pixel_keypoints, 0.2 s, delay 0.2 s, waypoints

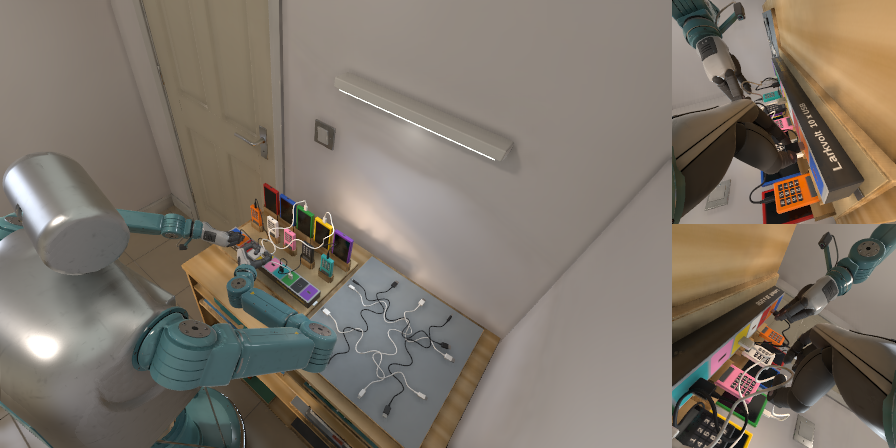R -237 83 1169, 59 -34 73, -77 -50 39, 11, tips 18 29 106, 18 66 108, 6 43 74. L -350 44 1272, 53 -9 84, -80 -38 46, 2, tips 13 -35 124, 16 -59 125, 7 -45 63. Base. Camera 1843, 9 -70 -71

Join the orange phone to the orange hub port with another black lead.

R400557499431537502426533498t500500500i500500500m500500500 L376524502402517500404518504t505476490i505525489m500500500 B500500500
